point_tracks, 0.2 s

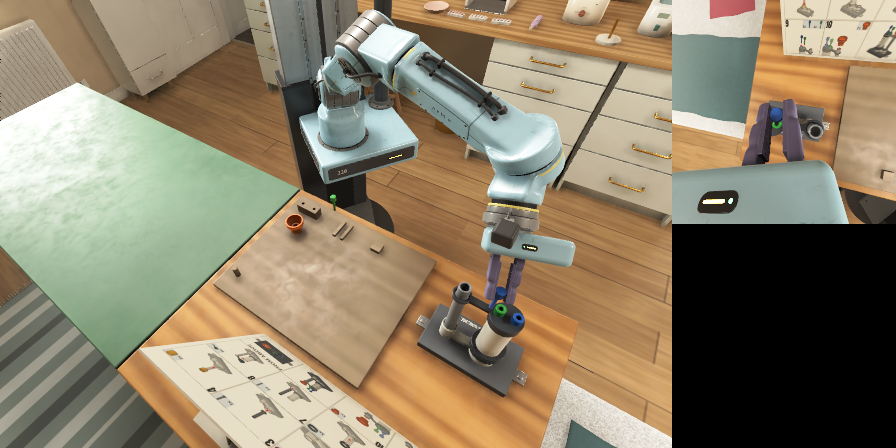R 221 93 488, -16 98 9, -95 -18 25, 13. Camera 701, -8 -63 -77
0: (512.2, 205.0, 0.478)
1: (506.9, 293.2, 0.484)
2: (481.6, 287.7, 0.492)

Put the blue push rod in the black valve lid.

0: (537.3, 206.8, 0.470)
1: (528.9, 295.6, 0.477)
2: (513.0, 292.6, 0.482)
